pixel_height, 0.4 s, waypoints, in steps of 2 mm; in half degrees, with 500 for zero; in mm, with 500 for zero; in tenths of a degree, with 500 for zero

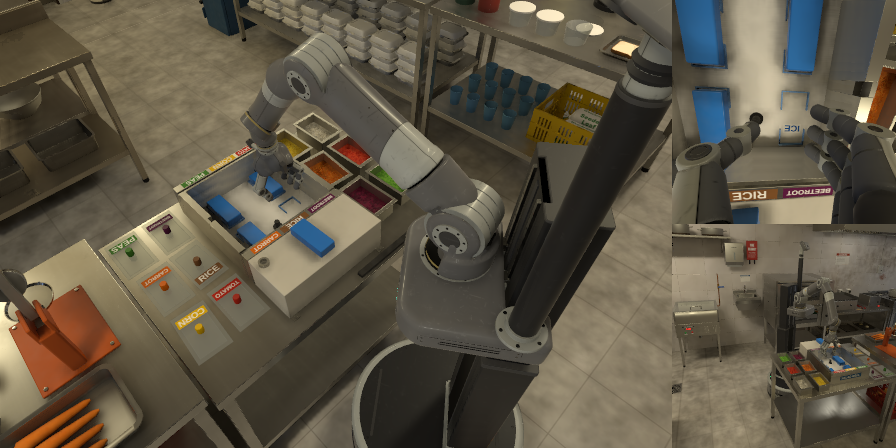R -228 989 1029, 3 99 12, 72 -11 69, 64, tips 0 -45 176, 30 43 178, 0 42 178, -30 42 178. Base. Camera 1929, -4 75 66, 100 5 0

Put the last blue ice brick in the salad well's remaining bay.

R296204492495500495501t500500500i500500500m500500500r500500500 B500500500
